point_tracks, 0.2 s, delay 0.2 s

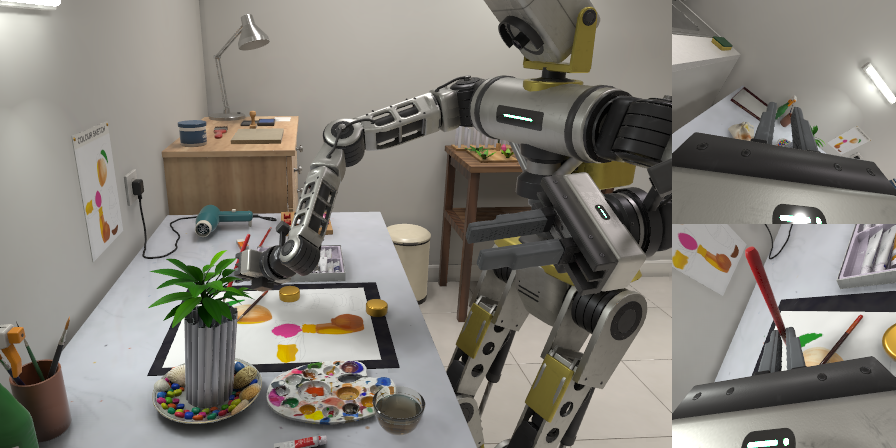R -217 115 1154, -71 26 65, 70 25 67, 8. L 140 20 497, -99 14 -9, -16 -74 66, 22. Base. Camera 572, 0 -94 -34
0: (270.0, 264.4, 1.076)
1: (229.6, 274.7, 1.145)
2: (240.4, 277.1, 1.164)
10: (605.8, 226.5, 0.509)
11: (477.6, 227.4, 0.511)
12: (493.2, 261.6, 0.484)
base: (0.000, 0.000, 0.000)

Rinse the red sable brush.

0: (269.7, 259.1, 1.072)
1: (230.6, 270.2, 1.143)
2: (238.3, 272.0, 1.157)
10: (606.0, 226.6, 0.508)
11: (477.7, 227.5, 0.511)
12: (493.4, 261.7, 0.483)
